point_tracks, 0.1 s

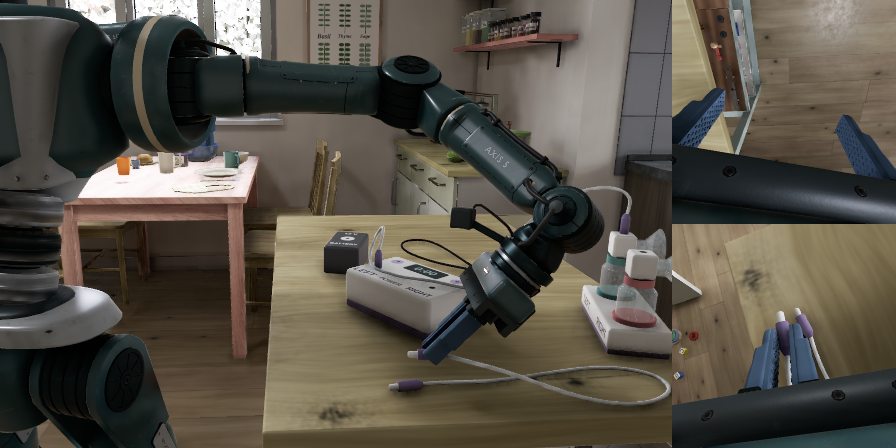R 116 145 688, -66 72 22, 6 -24 97, 12. L -315 -174 1204, -1 97 24, -98 -6 19, 110. Base. Camera 374, 1 -97 -24
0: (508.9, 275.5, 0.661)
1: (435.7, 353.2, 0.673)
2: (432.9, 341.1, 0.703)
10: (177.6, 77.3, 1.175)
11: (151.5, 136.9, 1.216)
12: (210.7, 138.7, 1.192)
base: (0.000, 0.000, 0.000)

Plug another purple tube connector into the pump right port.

0: (506.5, 267.5, 0.662)
1: (435.4, 345.4, 0.678)
2: (433.4, 337.7, 0.698)
10: (177.6, 77.3, 1.176)
11: (151.5, 136.8, 1.217)
12: (210.7, 138.6, 1.192)
